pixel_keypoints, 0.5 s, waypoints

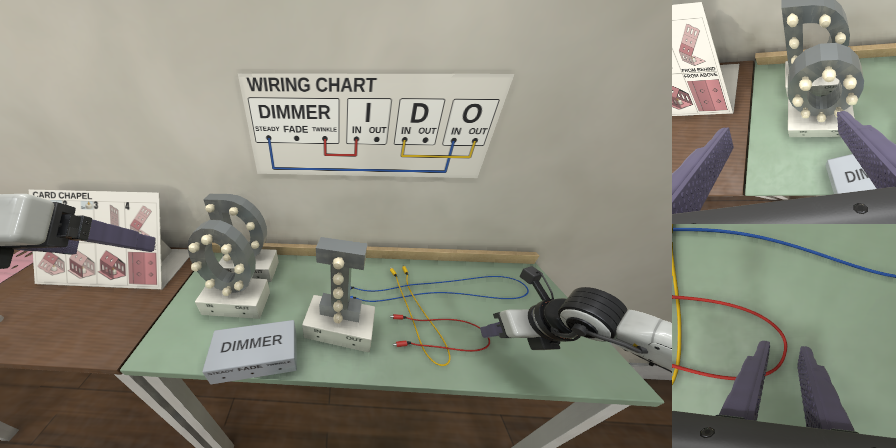R 393 268 587, 0 51 86, 100 -1 1, 31. L -367 33 379, -4 24 97, 100 -3 5, 111. Base. Head 2 34. Camera 589, 0 -83 -56

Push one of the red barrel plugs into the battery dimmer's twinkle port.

R703644439650660434665650460 L175505499 B500500500
